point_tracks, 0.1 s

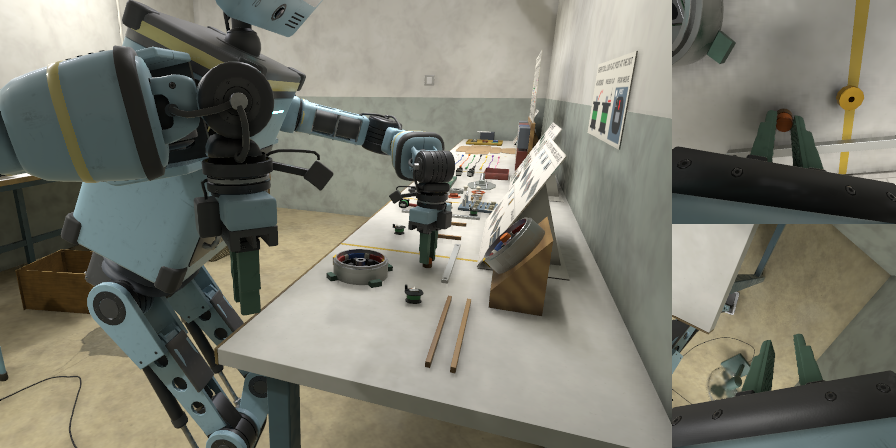R -99 80 495, 0 96 28, 40 26 -88, 24. L 210 75 1033, -1 96 28, 64 -21 74, 18. Base. Camera 385, 0 -96 -28
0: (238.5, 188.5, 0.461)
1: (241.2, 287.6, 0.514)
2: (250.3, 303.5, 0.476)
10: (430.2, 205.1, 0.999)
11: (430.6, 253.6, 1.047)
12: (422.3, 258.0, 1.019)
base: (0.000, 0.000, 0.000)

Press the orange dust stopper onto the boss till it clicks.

10: (430.5, 200.7, 0.996)
11: (428.9, 250.5, 1.037)
12: (424.6, 252.8, 1.023)
